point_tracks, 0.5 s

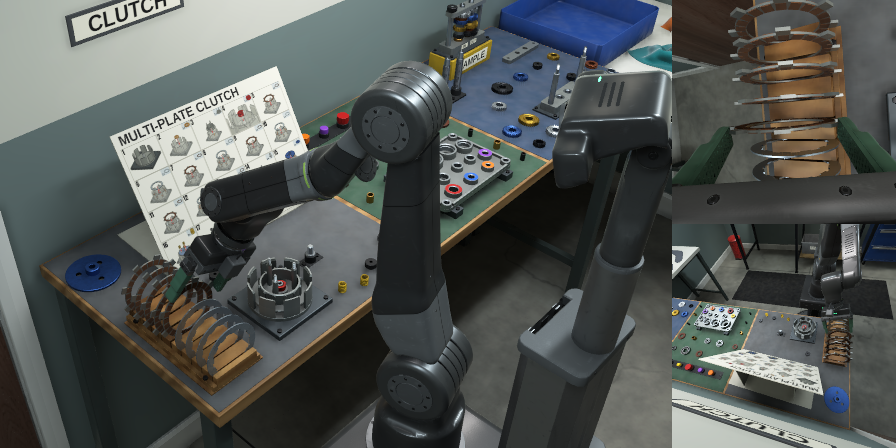R -242 112 1401, -52 69 50, 61 -11 78, 97. Base. Camera 1945, 2 -79 -62
0: (226.6, 240.5, 1.340)
1: (169.5, 293.6, 1.355)
2: (220.0, 281.9, 1.446)
base: (0.000, 0.000, 0.000)

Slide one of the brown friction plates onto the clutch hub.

0: (242.6, 189.4, 1.305)
1: (183.5, 240.5, 1.321)
2: (230.1, 242.3, 1.395)
